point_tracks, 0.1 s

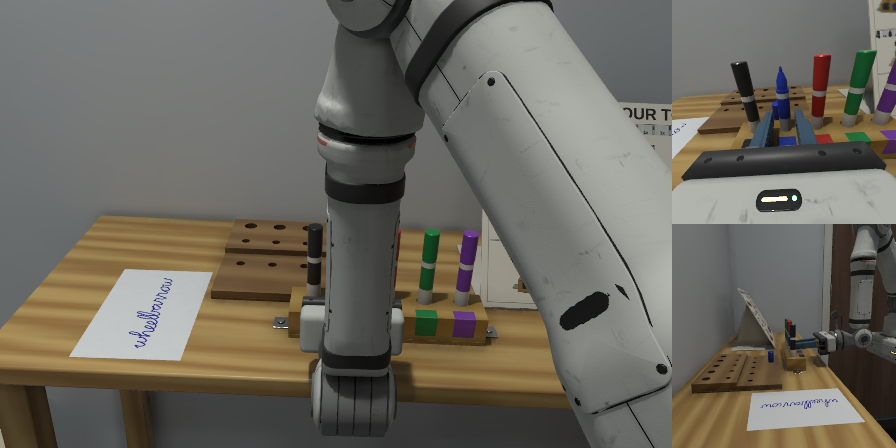R 18 80 761, 1 -34 94, 100 4 0, 30. Base. Camera 463, 4 -90 -43
0: (350.7, 335.8, 0.648)
1: (329.4, 285.6, 0.761)
2: (369.0, 287.0, 0.761)
base: (0.000, 0.000, 0.000)

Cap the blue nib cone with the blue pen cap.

0: (355.3, 313.8, 0.624)
1: (329.6, 273.3, 0.739)
2: (370.1, 277.1, 0.741)
